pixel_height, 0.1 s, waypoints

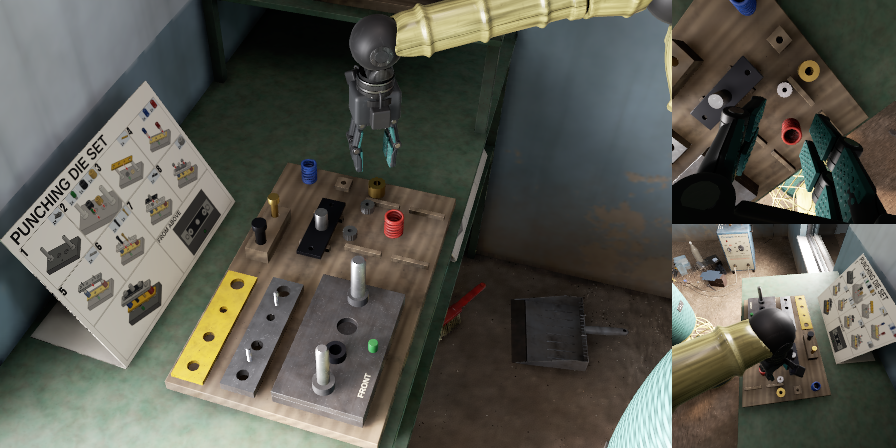R 56 899 1036, 0 100 0, 98 0 20, 48. Camera 1080, -1 72 69, 100 1 0

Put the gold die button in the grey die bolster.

R375159110500500501500
